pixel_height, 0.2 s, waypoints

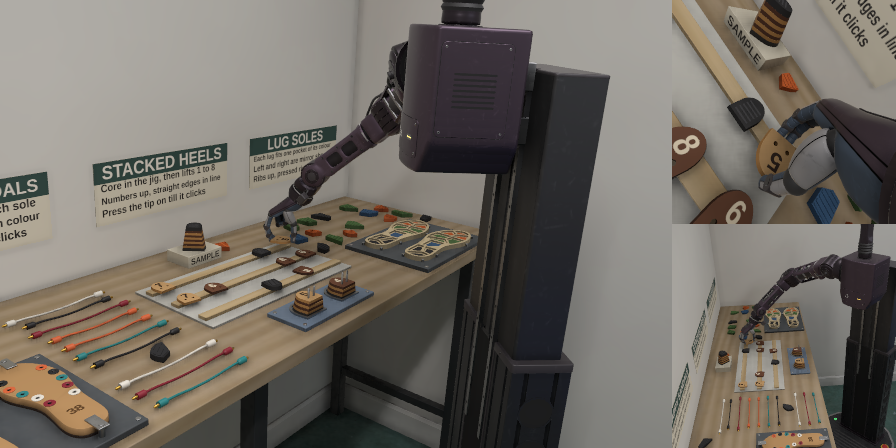R -114 554 1612, 7 100 0, -94 7 32, 45, tips 12 9 105, 20 66 105, 5 66 105, -9 34 51, -18 33 46. Base. Camera 601, 2 30 95, 100 -5 0

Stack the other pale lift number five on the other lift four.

R284236056501466487485t500514499i499493499m500493498r500500499l500501499 B500500500
